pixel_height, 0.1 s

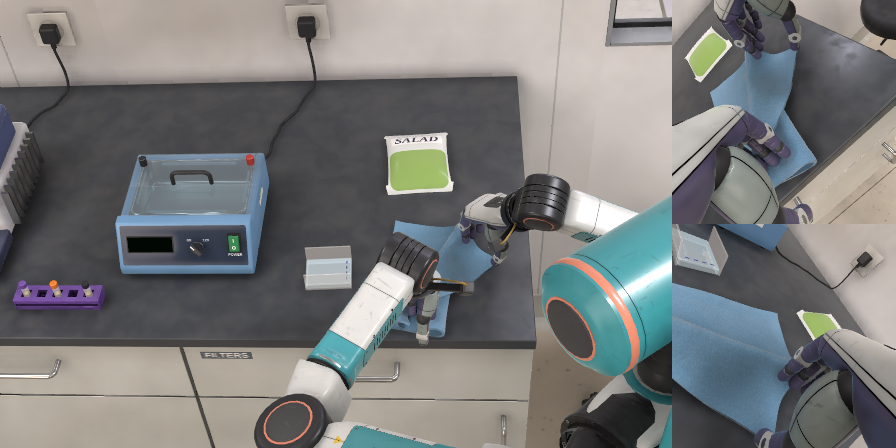R 135 1354 1199, -4 100 4, -61 -5 79, 52, tips 15 15 122, 21 81 123, 4 81 123, -13 81 120, -28 82 106. L 30 1351 1038, -4 97 -25, -17 -25 -95, 50, tips 15 -15 122, 21 -80 123, 4 -81 123, -12 -81 120, -28 -83 106. Camera 1392, -6 73 68, 100 9 0

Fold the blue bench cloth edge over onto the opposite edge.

R481248034500502499501t500500500i500500501l500500500 L427326028501501500500t500500500m500499500r500500500l500501500
